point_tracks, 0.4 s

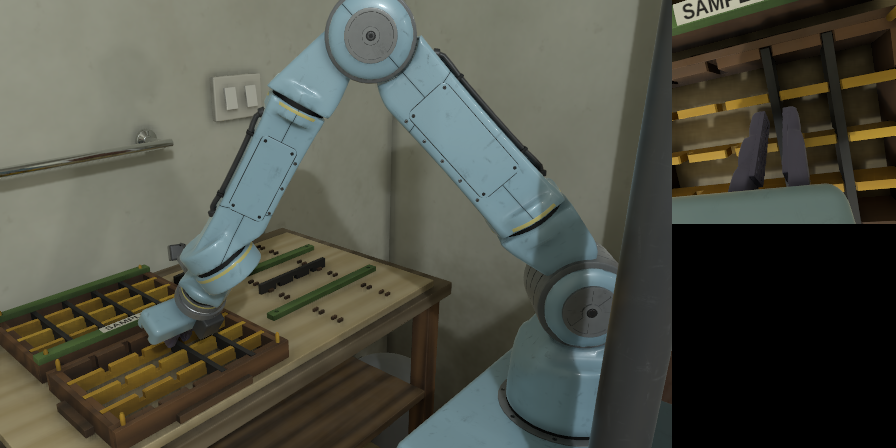R -230 164 872, -43 64 64, 67 -25 70, 14. Base. Camera 500, -1 -94 -33
0: (203.9, 287.2, 0.795)
1: (171.5, 337.3, 0.860)
2: (190.9, 328.7, 0.884)
base: (0.000, 0.000, 0.000)

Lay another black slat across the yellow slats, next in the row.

0: (218.9, 249.1, 0.826)
1: (197.5, 294.7, 0.909)
2: (223.1, 289.3, 0.926)
